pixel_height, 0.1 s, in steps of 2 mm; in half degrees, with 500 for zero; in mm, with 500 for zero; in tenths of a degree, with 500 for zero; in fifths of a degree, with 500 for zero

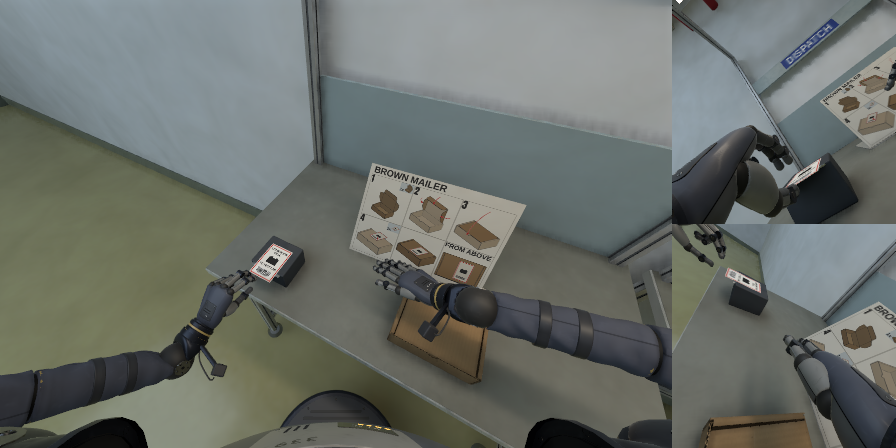R 167 629 268, -13 99 7, -55 -13 82, 30, tips 55 104 74, 27 144 96, 4 154 102, -17 145 98, -39 121 88. L -237 623 307, 42 50 76, -24 87 -44, 26, tips 15 -27 124, 24 -67 125, 6 -67 125, -10 -40 66, -22 -39 60. Base. Head 0 50. Camera 1542, 0 77 64, 100 0 0

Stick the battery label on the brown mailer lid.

R398298456500500500499t500500500i500499501m500500500r500499500l500503496 L249286451500500500501t499500500i500500500m500500500r500500500l500500500 B500500500
